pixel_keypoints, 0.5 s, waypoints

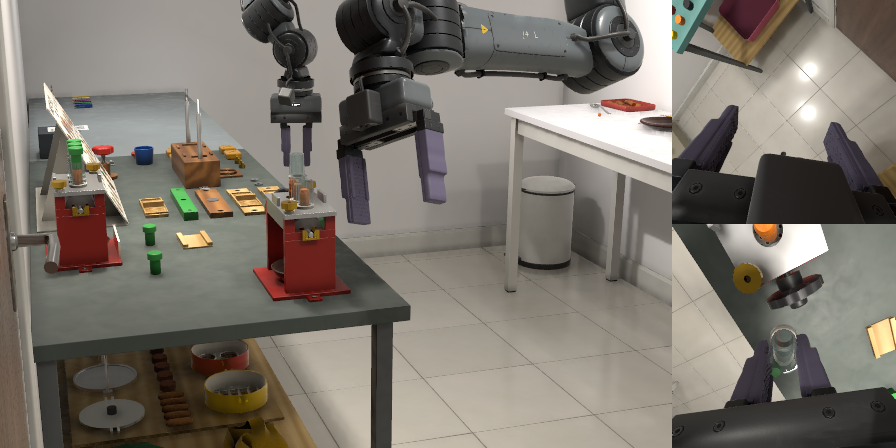R -74 -123 1912, 0 96 26, -100 1 -2, 28. L 62 -23 1063, 9 97 -21, -72 21 66, 94. Base. Camera 593, 0 -96 -27

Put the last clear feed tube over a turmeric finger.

R456279440469379442446379442 L546307500 B500500500
